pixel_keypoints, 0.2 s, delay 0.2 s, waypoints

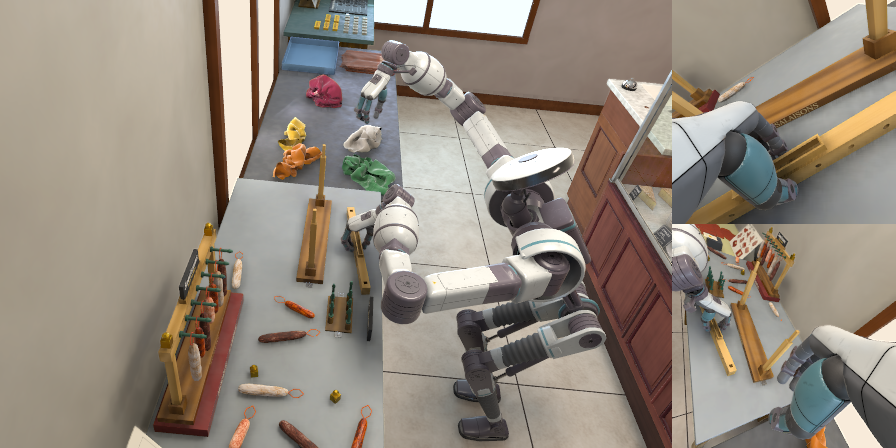R 136 -418 2118, -8 78 62, -74 38 -56, 37, tips 22 29 153, 30 87 155, 6 86 154. L 79 76 2002, -8 77 63, 99 0 13, 25, tips 22 -35 154, 30 -80 155, 6 -80 155. Base. Camera 1332, 8 -78 -62

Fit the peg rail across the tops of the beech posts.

R537295500539335500529341500t499499500i500500500m500500500 L524491500524529500516529501t501481495i500512497m500505498 B500500500
